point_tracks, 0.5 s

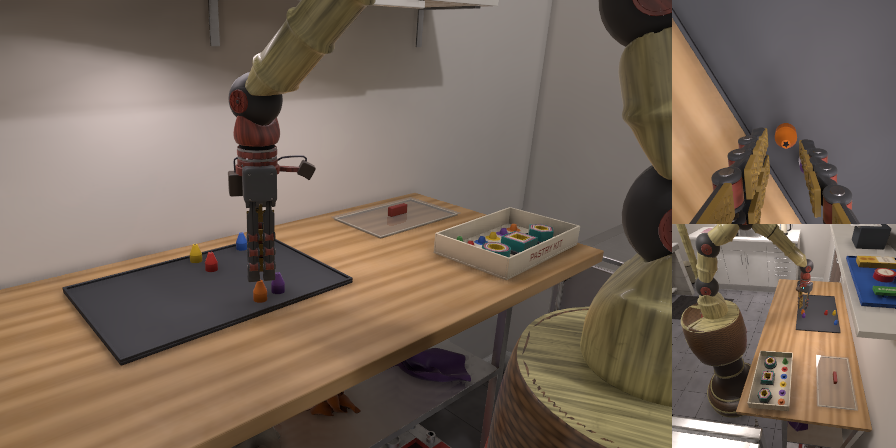R -130 70 914, -2 94 33, -23 -32 92, 28. Base. Camera 446, 2 -94 -33
0: (257.4, 196.4, 0.875)
1: (260.6, 269.4, 0.892)
2: (257.7, 258.3, 0.937)
base: (0.000, 0.000, 0.000)

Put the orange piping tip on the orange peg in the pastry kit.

0: (257.3, 206.8, 0.883)
1: (260.7, 278.9, 0.901)
2: (257.7, 267.4, 0.945)
